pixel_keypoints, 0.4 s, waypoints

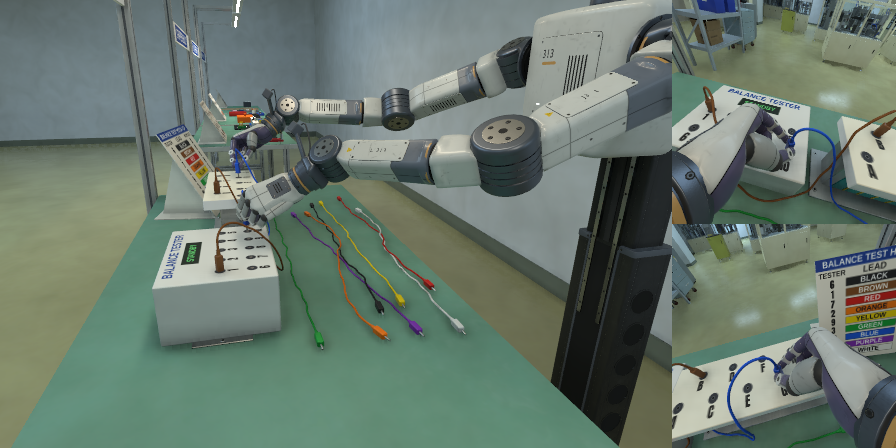R -273 -168 1186, -15 90 -41, -96 -3 28, 1, tips 14 35 124, 16 56 126, 6 45 63, -10 42 56, -22 42 51. L -185 -16 896, -49 52 70, 72 -21 66, 0, tips 17 -36 124, 17 -58 125, 6 -45 63, -10 -43 56, -22 -41 51. Camera 421, 0 -95 -33

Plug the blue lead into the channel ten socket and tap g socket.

R412362502404414503400414501t503518494i503483493m500500500r499499501l500500500 L434446502415493500410495505t503485495i502515494m500500500r500500500l501501501
